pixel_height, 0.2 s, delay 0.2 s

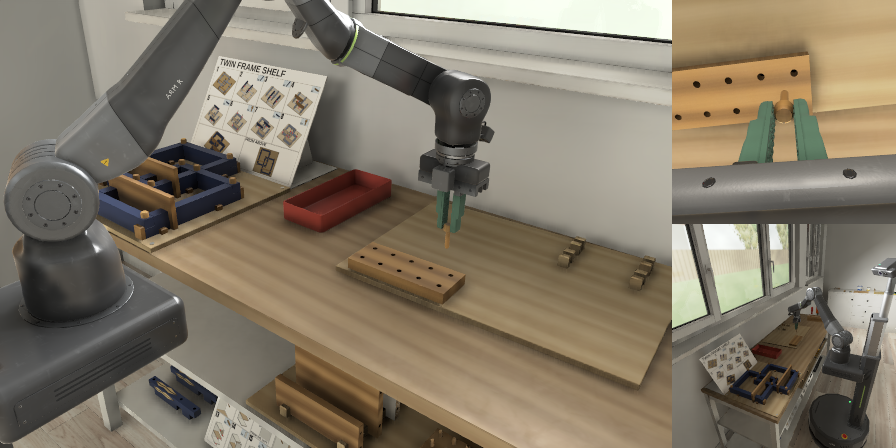R 199 470 951, 0 100 1, 77 1 -64, 15. Base. Camera 609, 0 44 90, 100 0 0

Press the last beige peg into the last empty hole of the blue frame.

R403197166500500500485 B500500500
